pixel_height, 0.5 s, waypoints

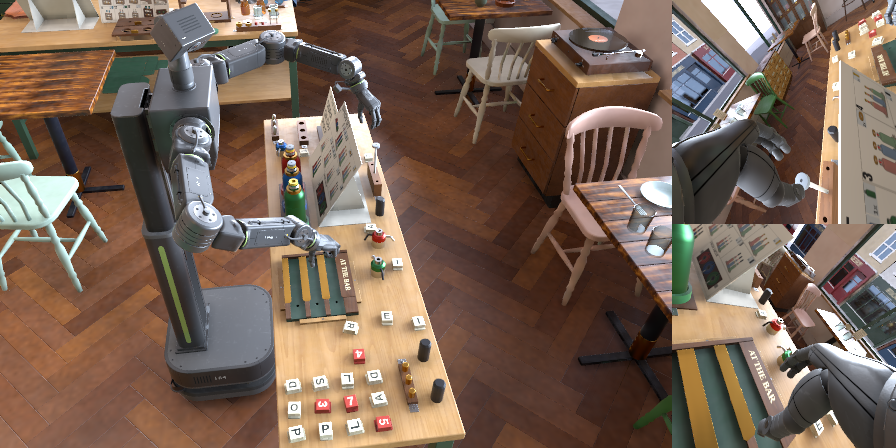R -45 1162 1158, 0 100 1, 80 -1 60, 62, tips 13 2 105, 20 77 105, 5 77 105, -8 34 55, -18 33 50. L 107 1027 1706, -1 100 -1, -77 0 64, 40, tips 12 -13 105, 20 -66 105, 5 -66 105, -8 -34 55, -18 -33 49. Base. Camera 1312, 0 66 75, 100 1 0

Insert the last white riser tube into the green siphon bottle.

R322257150500500500501t500500500i500500500m500500500r500500499l500500500 L376138213501490498499t500500500i500500500m500500500r500500499l500500500 B500500500
